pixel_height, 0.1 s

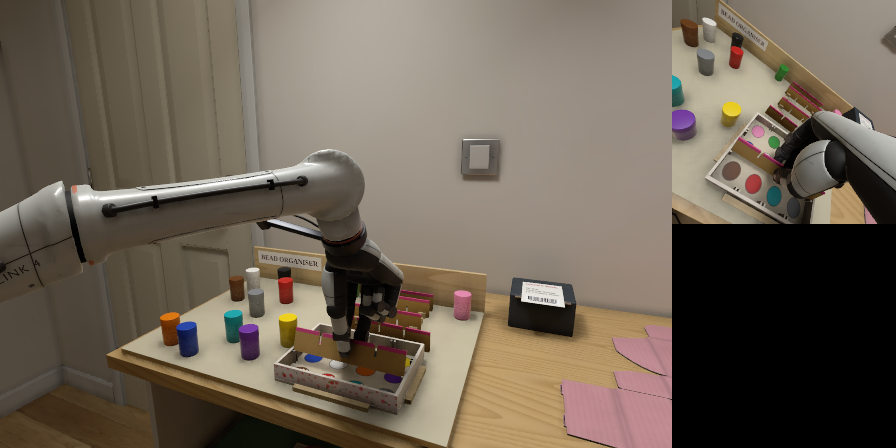R 11 340 611, -7 99 -14, 44 15 88, 0, tips 22 57 176, 35 74 177, 8 75 177, -15 61 79, -31 60 72. Base. Camera 410, -1 22 98, 100 2 0

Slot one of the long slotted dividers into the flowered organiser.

R347342070502504499501t504532486i495484493m499486492r500500500l501500500 B500500500
